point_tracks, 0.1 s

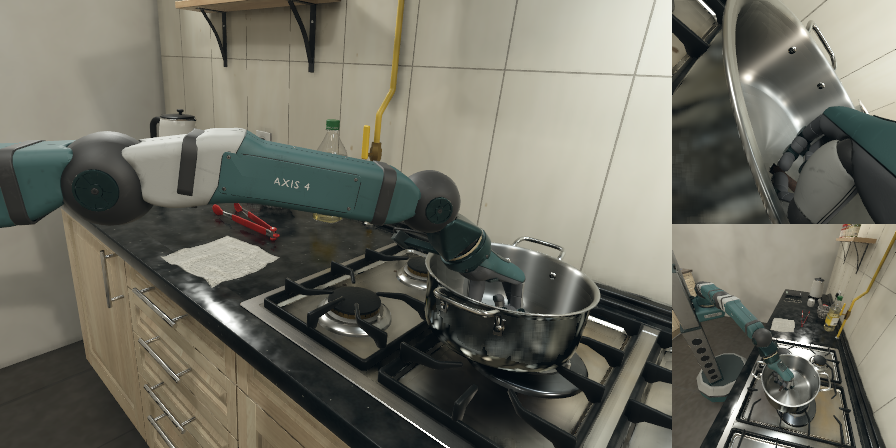R 231 155 610, 10 98 18, 92 -16 36, 0, tips 18 34 107, 19 53 108, 6 44 65. Camera 402, 6 -94 -34
0: (493.6, 250.1, 0.588)
1: (490.7, 332.9, 0.606)
2: (501.7, 329.4, 0.613)
3: (0.018, 0.034, 0.107)
4: (0.019, 0.053, 0.108)
5: (0.006, 0.044, 0.065)

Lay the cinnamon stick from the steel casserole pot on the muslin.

0: (495.1, 225.3, 0.576)
1: (492.2, 310.6, 0.594)
2: (503.4, 307.3, 0.601)
3: (0.018, 0.037, 0.106)
4: (0.019, 0.049, 0.106)
5: (0.006, 0.044, 0.066)
